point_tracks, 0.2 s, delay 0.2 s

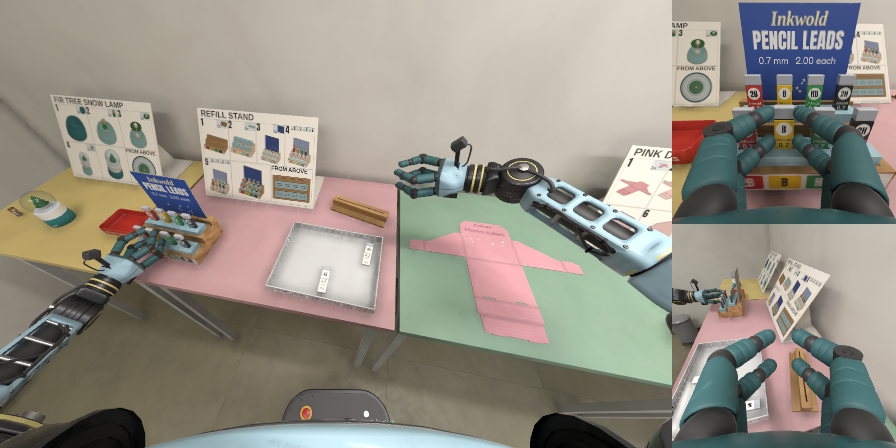R 162 -119 542, -86 -16 48, 44 -71 55, 16, tips 19 -16 131, 19 16 131, -19 16 132, -19 -16 131. L -520 37 631, 23 -73 64, 97 18 -14, 18, tips 18 17 131, 19 -17 131, -19 -17 131, -19 17 131. Base. Head 1 49. Camera 583, 0 -65 -76
0: (457.7, 177.1, 0.484)
1: (399.8, 178.3, 0.533)
2: (404.0, 169.5, 0.552)
3: (0.019, -0.016, 0.131)
4: (0.019, 0.016, 0.131)
5: (-0.019, 0.016, 0.132)
6: (-0.019, -0.016, 0.131)
10: (113.7, 273.7, 0.555)
11: (156.3, 237.6, 0.629)
12: (144.8, 235.0, 0.634)
13: (0.018, 0.017, 0.131)
14: (0.019, -0.017, 0.131)
15: (-0.019, -0.017, 0.131)
16: (-0.019, 0.017, 0.131)
base: (0.000, 0.000, 0.000)
head: (0.009, 0.861)

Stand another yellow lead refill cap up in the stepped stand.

0: (457.8, 177.2, 0.484)
1: (399.9, 178.4, 0.532)
2: (404.1, 169.5, 0.552)
3: (0.019, -0.017, 0.131)
4: (0.019, 0.017, 0.131)
10: (114.1, 274.0, 0.556)
11: (154.3, 237.5, 0.631)
12: (147.2, 235.9, 0.635)
13: (0.018, 0.013, 0.129)
14: (0.019, -0.010, 0.129)
15: (-0.019, -0.009, 0.128)
16: (-0.019, 0.010, 0.128)
